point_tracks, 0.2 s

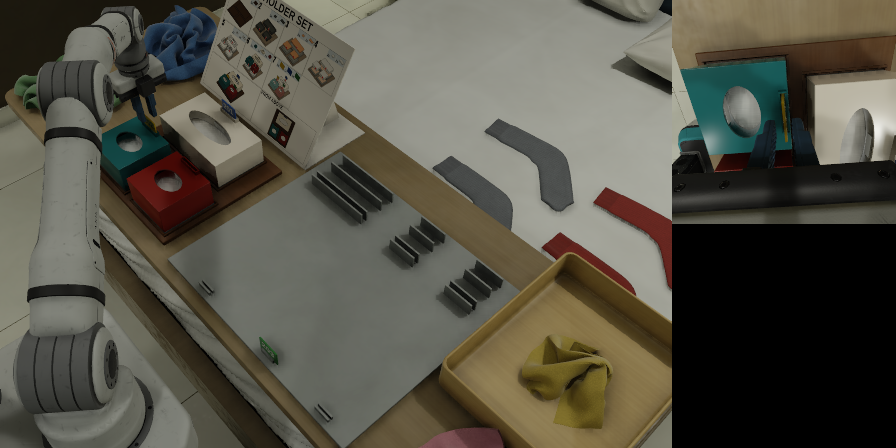R -416 -243 1527, 1 65 76, 74 -52 43, 17. Camera 1145, 0 -65 -76
0: (133.2, 67.7, 1.436)
1: (138.5, 116.1, 1.519)
2: (152.9, 108.5, 1.535)

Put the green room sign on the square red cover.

0: (140.1, 75.0, 1.401)
1: (143.9, 124.2, 1.484)
2: (159.8, 115.9, 1.501)
